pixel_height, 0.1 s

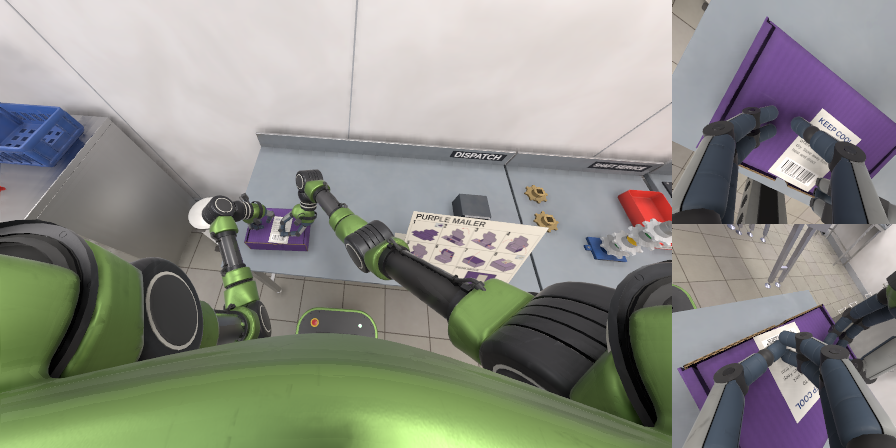R -199 791 355, -71 60 -37, -70 -53 47, 0, tips 0 -6 145, 12 3 146, -12 3 146. L -290 804 406, 1 99 17, 89 -9 44, 14, tips 0 16 146, 12 -15 146, -12 -15 147. Base. Camera 902, 0 90 44, 100 0 0

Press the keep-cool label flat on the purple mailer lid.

R283232105502492489501t500502499i500499499m500498500 L264223088500500500511t500500500i500500500m500478506 B500500500
